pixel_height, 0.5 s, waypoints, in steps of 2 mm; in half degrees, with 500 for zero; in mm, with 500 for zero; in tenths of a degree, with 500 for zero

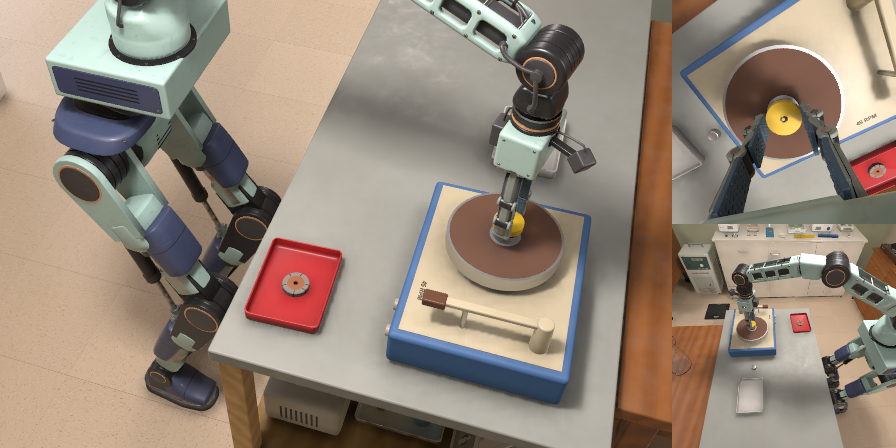R 269 882 803, 0 100 -1, -53 -1 -85, 44. Base. Camera 1822, 1 75 66, 100 -1 0

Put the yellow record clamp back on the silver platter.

R509218465500500500495 B500500500
